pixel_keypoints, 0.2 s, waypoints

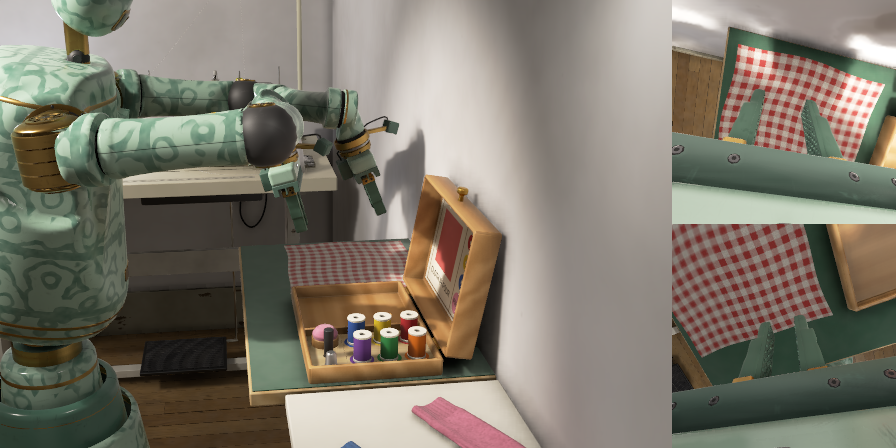R -65 -3 1548, 27 91 31, -1 33 -94, 23. L 82 -39 1665, 36 86 37, 14 34 -93, 40. Base. Camera 619, 0 -94 -33

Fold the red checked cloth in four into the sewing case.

R443409529461491529462501530 L535408490561496490555480490 B500500500
